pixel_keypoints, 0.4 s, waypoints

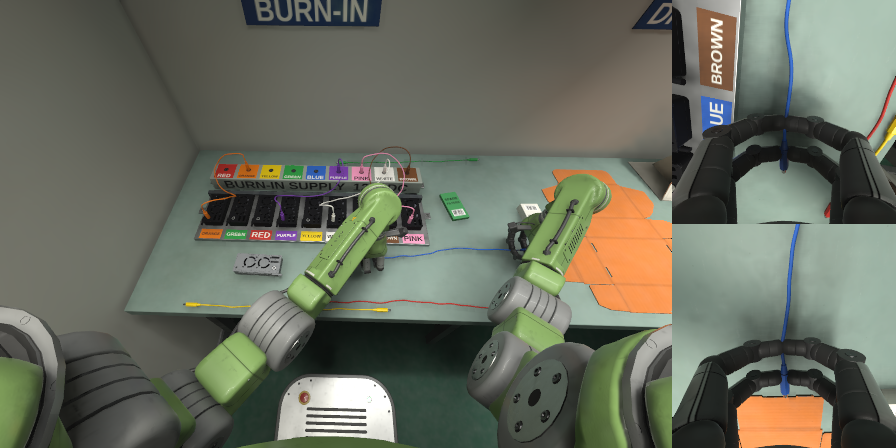R 528 80 786, 0 57 82, 1 -82 57, 0, tips 18 -7 130, 18 5 130, -18 10 129, -18 -10 129. L 91 102 772, 0 56 83, 16 82 -56, 0, tips 18 6 130, 18 -5 130, -18 -9 129, -18 11 129. Base. Camera 716, 0 -57 -82

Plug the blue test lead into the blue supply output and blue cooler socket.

R728452353684492385684482383t500517486i500473477m500474480r500526480 L517460360526498391523489389t501483486i500527476m500526480r500475480 B500500500
